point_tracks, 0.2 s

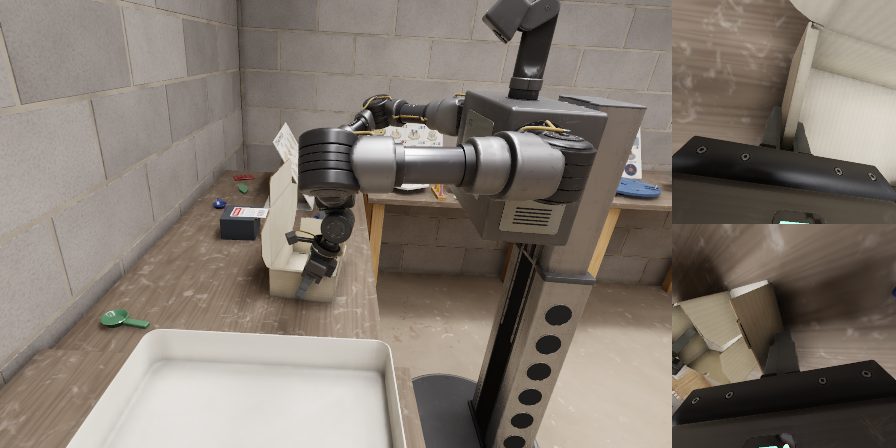R -48 20 1288, -11 99 -9, 9 10 99, 0. L -86 166 980, -44 80 41, 12 -40 91, 9. Base. Camera 581, 5 -91 -41
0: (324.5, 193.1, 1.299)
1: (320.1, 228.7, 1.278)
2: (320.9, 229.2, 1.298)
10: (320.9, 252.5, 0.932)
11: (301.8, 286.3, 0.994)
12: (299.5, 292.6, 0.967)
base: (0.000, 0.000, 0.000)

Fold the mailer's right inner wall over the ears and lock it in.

0: (324.3, 196.5, 1.308)
1: (319.6, 231.4, 1.280)
2: (320.3, 232.2, 1.300)
10: (321.4, 256.8, 0.937)
11: (300.6, 290.5, 0.994)
12: (299.0, 294.9, 0.976)
